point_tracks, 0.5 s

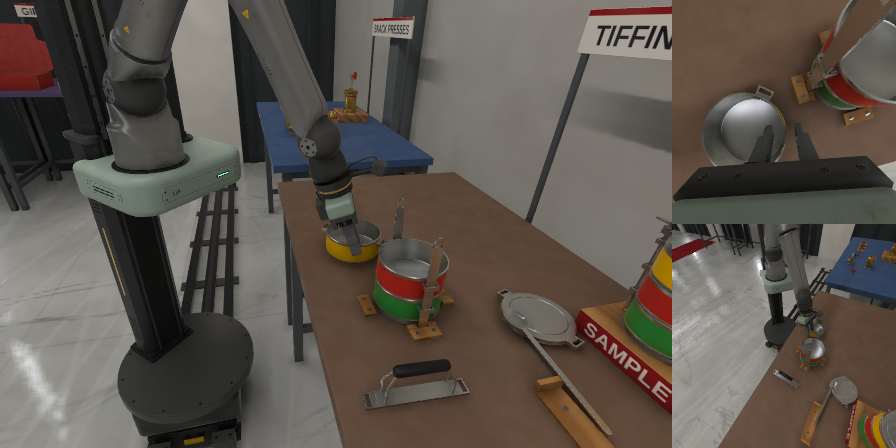R 38 40 708, 30 83 47, 4 48 -87, 30. Base. Camera 428, 4 -87 -48
0: (335.8, 190.6, 0.652)
1: (352.7, 236.4, 0.730)
2: (354.8, 249.6, 0.686)
base: (0.000, 0.000, 0.000)

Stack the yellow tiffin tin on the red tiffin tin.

0: (337.2, 196.1, 0.658)
1: (354.0, 241.0, 0.736)
2: (356.1, 254.4, 0.692)
